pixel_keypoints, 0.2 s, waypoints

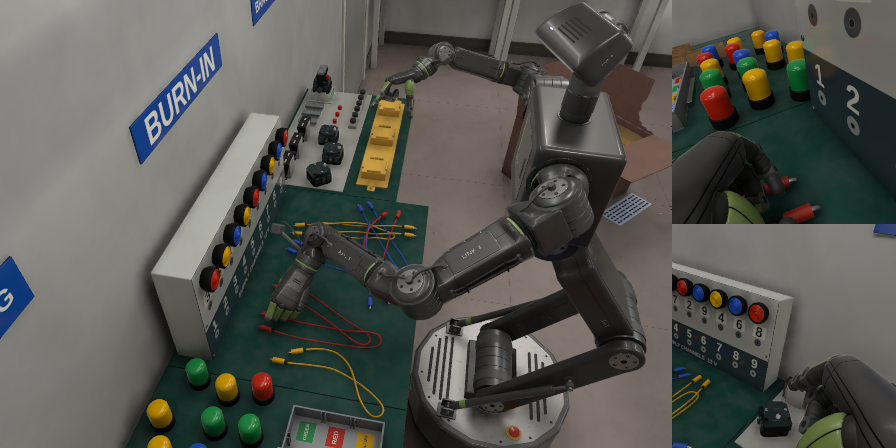R 166 -341 1564, -26 95 18, -95 -22 -22, 72, tips 15 -12 123, 16 105 124, 6 44 75, -10 40 66, -21 39 60. L -158 213 1268, -44 66 61, 25 -56 79, 10, tips 18 -29 107, 18 -64 108, 6 -44 75, -10 -40 67, -22 -39 60. Base. Camera 1030, 1 -74 -67

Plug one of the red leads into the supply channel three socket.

R567268499567334499542322500t500500500i500500500m500500500r500500500l500500500 L452589513435626512430642507t500500500i500500500m500500500r500500500l500500500
